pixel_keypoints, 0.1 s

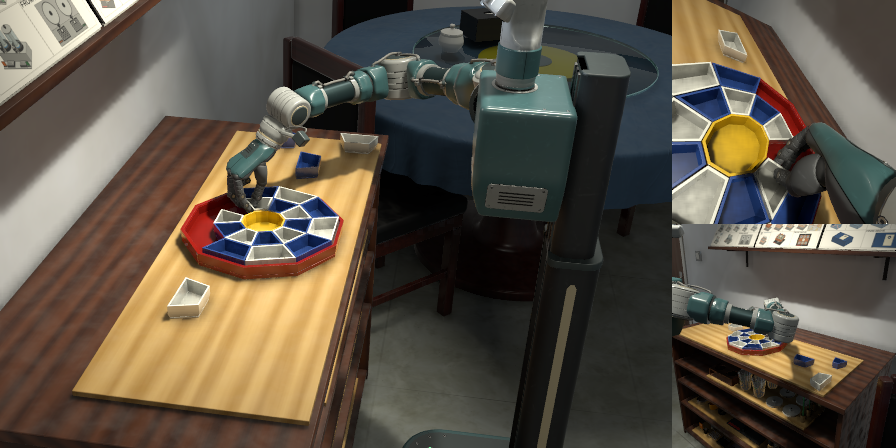R -185 -42 1862, 0 87 49, -89 23 -40, 0, tips 15 39 124, 23 53 125, 7 53 125, -10 43 56, -22 42 51. Base. Camera 944, 3 -87 -49

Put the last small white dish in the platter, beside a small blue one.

R410395501417469501409473501t502518493i499491496m498492496r500500500l501500500 B500500500
